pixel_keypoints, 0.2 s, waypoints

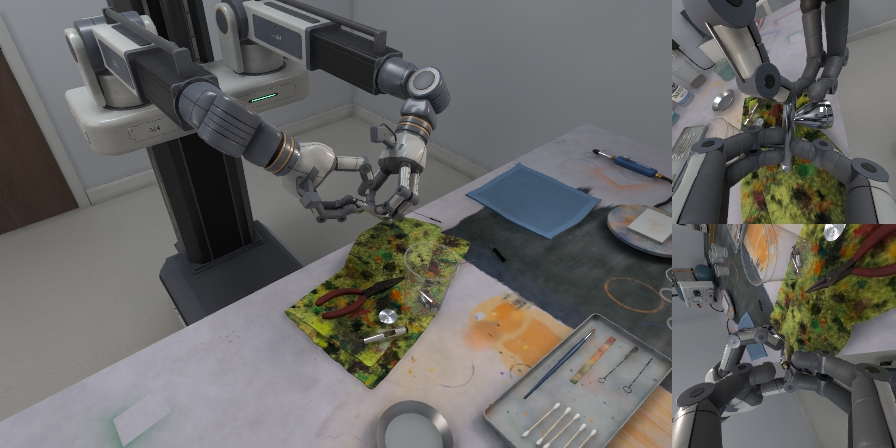R 40 -39 707, 74 37 55, -64 63 43, 15, tips 0 -17 130, 12 15 131, -12 15 130. L 73 -13 724, -38 91 -16, -56 -9 82, 5, tips 0 14 130, 12 -7 131, -12 -7 131. Camera 543, -3 -78 -62

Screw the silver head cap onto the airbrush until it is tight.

R465417500526453511517477492t500501500i500500500m500500500 L567393500538486497546488503t500481487i500516489m500518486
